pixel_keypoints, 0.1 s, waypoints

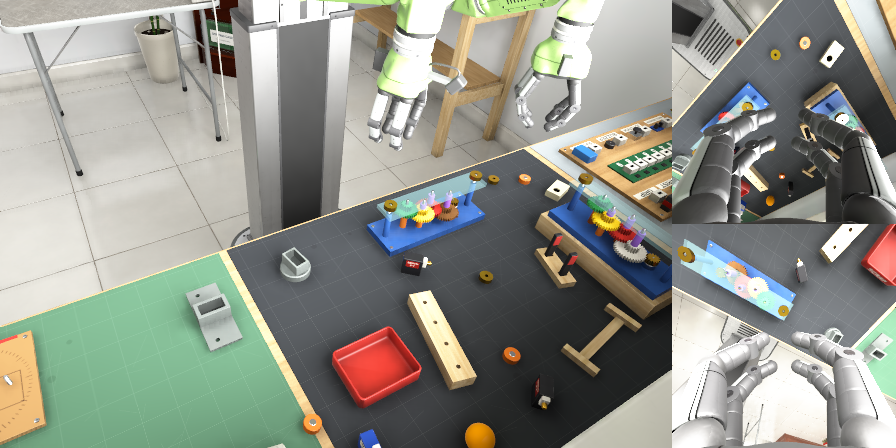R 94 -148 814, -10 70 70, -48 58 -65, 23, tips 18 -23 146, 18 16 145, -18 16 145, -18 -16 145. L 377 -196 911, -6 75 66, 97 19 -13, 24, tips 18 23 146, 18 -17 145, -18 -17 145, -18 17 145. Base. Camera 688, 6 -72 -69

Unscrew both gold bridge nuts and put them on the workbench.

R570267501561355505549377497t500498501i500508502m500508502r500492502 L689241479677345468655327495t500502501i500492501m500492501r500508501 B500501500
